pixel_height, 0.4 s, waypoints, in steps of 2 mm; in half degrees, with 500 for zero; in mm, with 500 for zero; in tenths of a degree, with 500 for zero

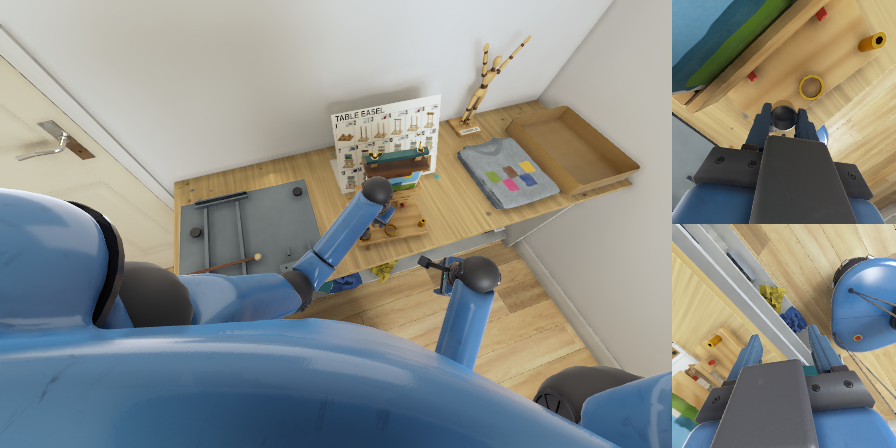R 309 704 205, 8 97 24, -22 25 -94, 66. L 137 713 409, 15 97 18, 79 -1 -61, 35. Base. Camera 1558, 0 88 48, 100 0 0

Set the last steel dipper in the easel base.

R440278427 L392223406498501502490 B500500500
